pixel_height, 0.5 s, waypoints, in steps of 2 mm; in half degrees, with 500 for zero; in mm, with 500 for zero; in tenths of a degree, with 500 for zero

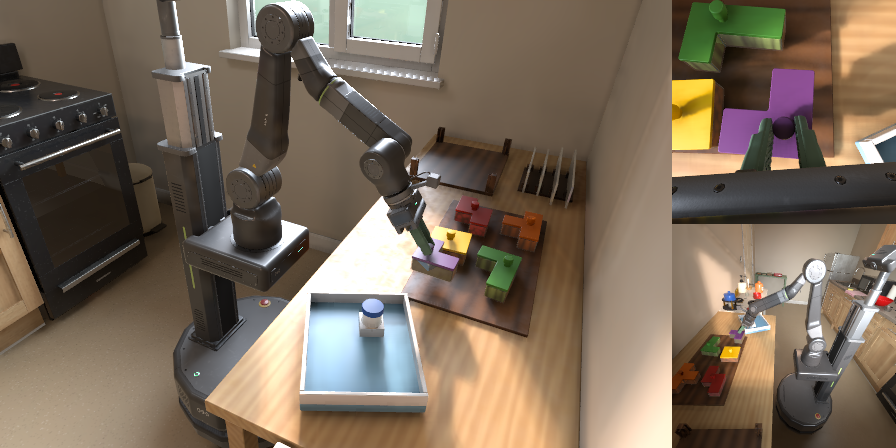R 224 578 856, 52 83 -19, -34 0 -94, 21. Base. Camera 1487, 1 52 85, 100 -3 0

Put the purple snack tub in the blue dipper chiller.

R402233494500540500479 B500500500
